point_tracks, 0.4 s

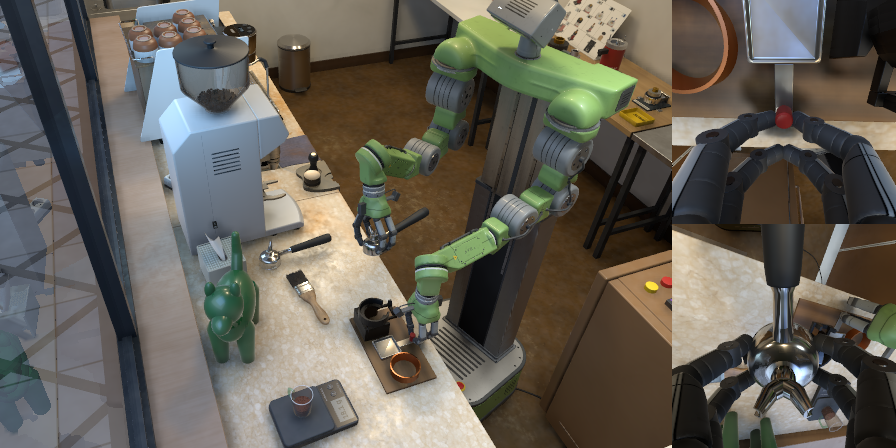R 108 55 1651, 4 91 41, 62 30 -73, 54, tips 20 -35 146, 18 35 146, -18 34 146, -18 -35 146. L 230 301 1625, -2 75 66, -35 -62 70, 10, tips 18 12 146, 18 -13 146, -18 -5 145, -18 5 146. Base. Camera 1321, 2 -75 -66
0: (373.1, 203.0, 1.602)
1: (365.0, 238.6, 1.678)
2: (382.8, 247.1, 1.624)
3: (0.020, -0.035, 0.146)
4: (0.018, 0.035, 0.146)
5: (-0.018, 0.034, 0.146)
6: (-0.018, -0.035, 0.146)
10: (423.8, 303.5, 1.546)
11: (416.1, 328.4, 1.636)
12: (421.0, 336.5, 1.615)
13: (0.018, 0.012, 0.146)
14: (0.018, -0.013, 0.146)
15: (-0.018, -0.005, 0.145)
16: (-0.018, 0.005, 0.146)
base: (0.000, 0.000, 0.000)

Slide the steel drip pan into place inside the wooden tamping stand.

0: (367.9, 198.7, 1.626)
1: (369.0, 239.2, 1.676)
2: (382.3, 241.2, 1.627)
3: (0.019, -0.003, 0.135)
4: (0.020, -0.010, 0.126)
5: (-0.016, -0.010, 0.127)
6: (-0.016, 0.009, 0.128)
10: (443.2, 297.5, 1.560)
11: (435.4, 324.0, 1.646)
12: (438.7, 329.3, 1.632)
13: (0.018, -0.001, 0.141)
14: (0.018, 0.007, 0.137)
15: (-0.018, 0.012, 0.136)
16: (-0.018, -0.012, 0.136)
